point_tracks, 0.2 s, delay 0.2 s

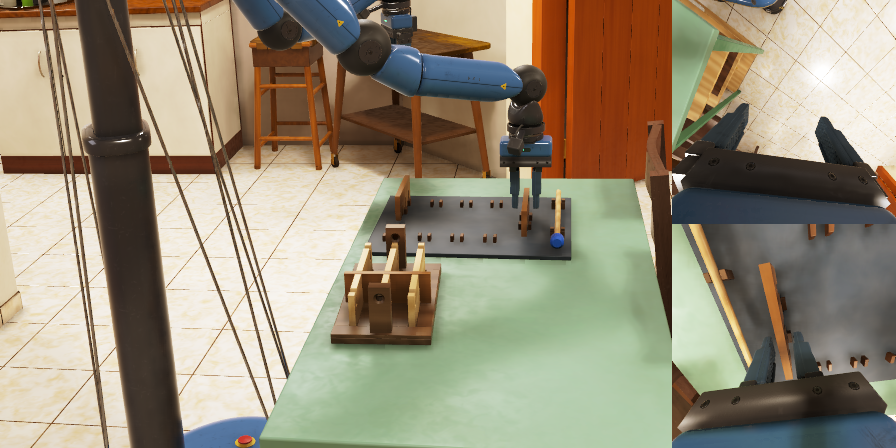R 361 -45 1994, 6 94 34, -98 -1 20, 28. L 146 -372 2462, 6 94 34, -25 -32 92, 94. Base. Camera 705, -6 -94 -34
0: (525.0, 138.7, 1.954)
1: (537.5, 199.7, 1.989)
2: (511.9, 199.4, 1.999)
10: (395.0, 13.3, 2.421)
11: (389.7, 60.5, 2.514)
12: (404.5, 69.1, 2.410)
base: (0.000, 0.000, 0.000)

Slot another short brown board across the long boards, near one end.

0: (525.2, 138.3, 1.953)
1: (530.2, 199.3, 1.992)
2: (519.6, 199.2, 1.996)
10: (395.1, 13.4, 2.421)
11: (389.8, 60.5, 2.514)
12: (404.6, 69.2, 2.410)
